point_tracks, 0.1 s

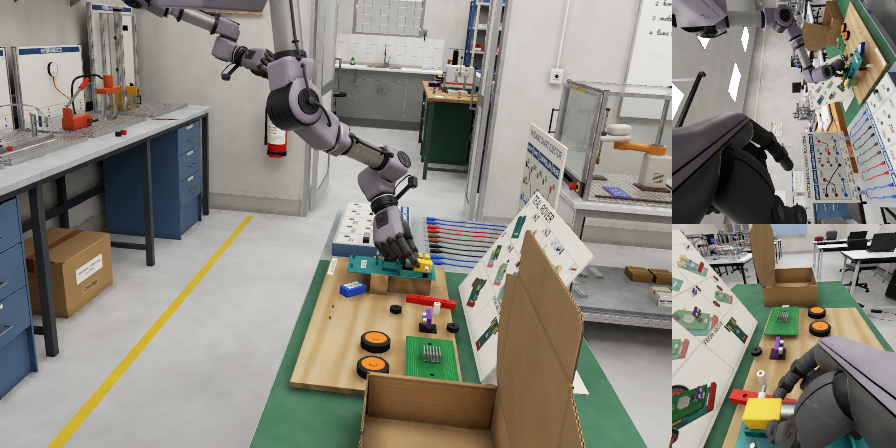R 183 85 1368, 54 83 15, -31 36 -88, 9, tips 15 30 124, 22 63 125, 5 46 62, -12 43 56, -28 40 51. L -183 -470 1919, 83 48 29, -32 -2 95, 23, tips 15 -20 124, 23 -73 126, 5 -43 74, -11 -40 66, -27 -37 59. Base. Camera 597, 6 -95 -31
0: (386.5, 216.6, 1.349)
1: (415.0, 256.9, 1.381)
2: (412.6, 262.2, 1.355)
3: (0.015, 0.030, 0.124)
4: (0.022, 0.063, 0.125)
5: (0.005, 0.046, 0.062)
6: (-0.012, 0.043, 0.056)
7: (-0.028, 0.040, 0.051)
10: (246.5, 57.5, 1.884)
11: (277.2, 79.7, 1.939)
12: (280.2, 76.9, 1.899)
13: (0.015, -0.020, 0.124)
14: (0.023, -0.073, 0.126)
15: (0.005, -0.043, 0.074)
16: (-0.011, -0.040, 0.066)
17: (-0.027, -0.037, 0.059)
base: (0.000, 0.000, 0.000)

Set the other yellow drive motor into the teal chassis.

0: (383.5, 219.2, 1.352)
1: (414.3, 258.7, 1.377)
2: (412.6, 262.4, 1.359)
3: (0.018, 0.044, 0.120)
4: (0.021, 0.049, 0.120)
16: (-0.011, -0.040, 0.065)
